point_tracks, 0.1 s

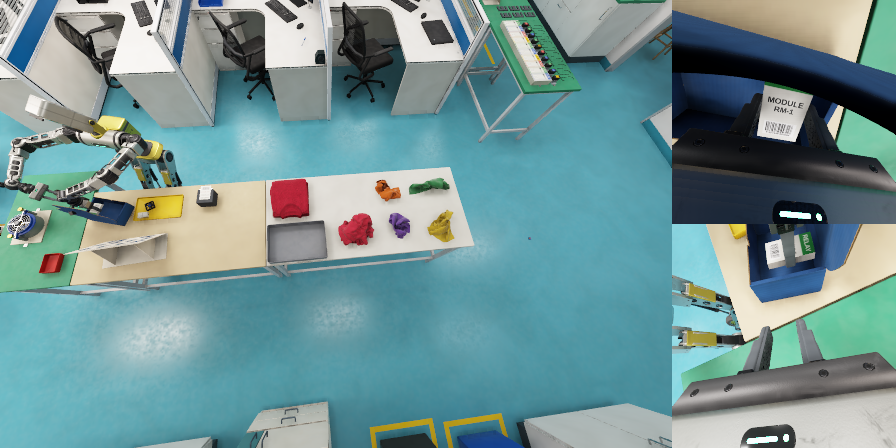R -1916 -182 1620, 68 34 65, -13 93 -34, 32. L -1725 -104 1669, -4 34 94, -99 -16 2, 54. Base. Camera 1682, 4 -34 -94
0: (32.8, 189.3, 1.542)
1: (61.1, 193.4, 1.629)
2: (57.1, 200.1, 1.611)
10: (77.2, 201.3, 1.556)
11: (89.0, 207.6, 1.670)
12: (99.1, 209.3, 1.669)
base: (0.000, 0.000, 0.000)

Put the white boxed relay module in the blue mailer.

0: (32.8, 189.2, 1.541)
1: (61.1, 193.5, 1.629)
2: (57.0, 200.2, 1.611)
10: (84.3, 204.4, 1.602)
11: (95.5, 210.4, 1.716)
12: (104.8, 212.0, 1.715)
